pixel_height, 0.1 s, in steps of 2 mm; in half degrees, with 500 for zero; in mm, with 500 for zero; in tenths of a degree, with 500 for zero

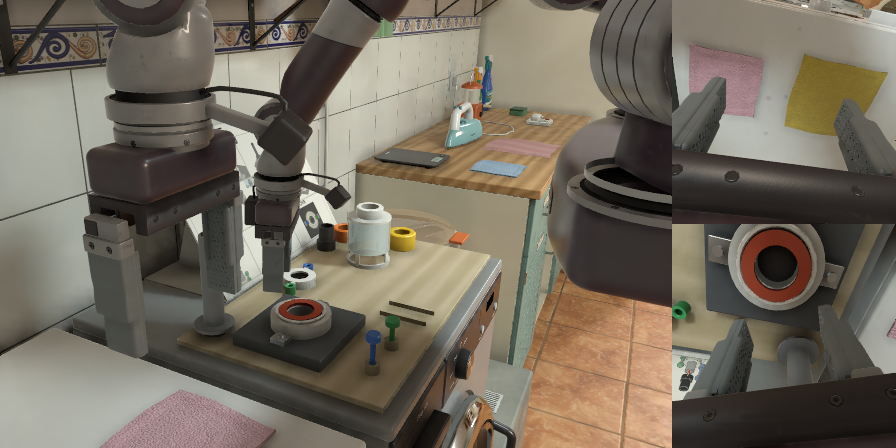R -81 374 790, -4 100 1, -8 1 -100, 58. L -112 208 387, 0 100 0, -46 0 -89, 94. Base. Camera 1339, 1 35 94, 100 -2 0

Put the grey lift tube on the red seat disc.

R249252498500500506500 L179302565500500500500 B500500500
